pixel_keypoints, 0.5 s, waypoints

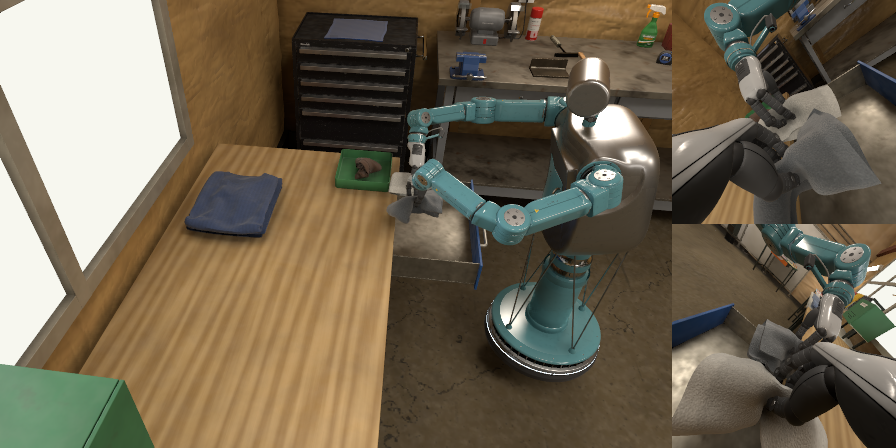R 288 -155 1850, -2 80 60, -20 59 -78, 13, tips 18 32 124, 29 59 125, 5 62 125. L 271 -78 1758, -2 74 67, 24 65 -72, 13, tips 16 -34 124, 24 -61 125, 4 -63 124. Base. Camera 1979, 1 -77 -64

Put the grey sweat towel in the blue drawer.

R582391500579433497578437502t502539481i490479490m500486494 L582423500578468503576462497t504463482i496524489m500512495 B501501500
